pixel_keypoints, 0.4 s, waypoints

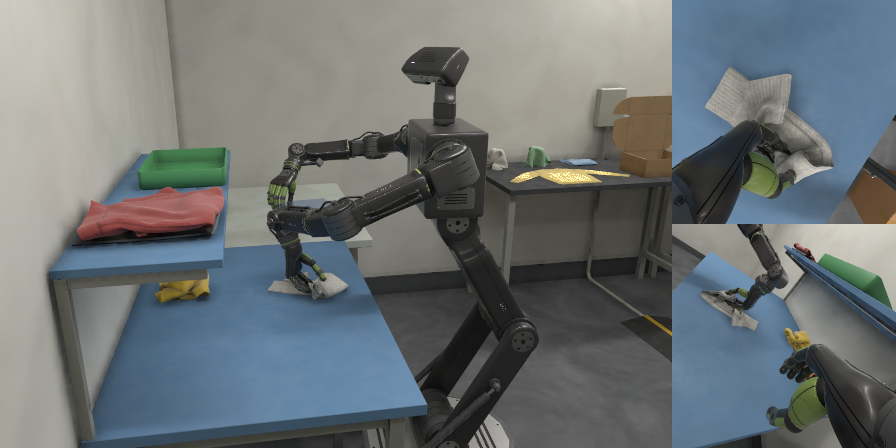R -183 -61 2106, -8 99 9, -34 5 -94, 51, tips 15 14 124, 21 80 125, 4 80 125, -13 81 121, -28 82 110. L -49 172 1756, 80 58 -17, 45 -76 -46, 15, tips 15 -32 124, 21 -62 125, 4 -62 125, -12 -62 121, -27 -63 109. Base. Camera 1574, -1 -95 -31

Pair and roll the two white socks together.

R451423499451473497445474502t500500500i500500500m500500500r500500500l500500500 L455535491485576499473588504t500510500i500491500m500492500r500490500l500490500 B500500500
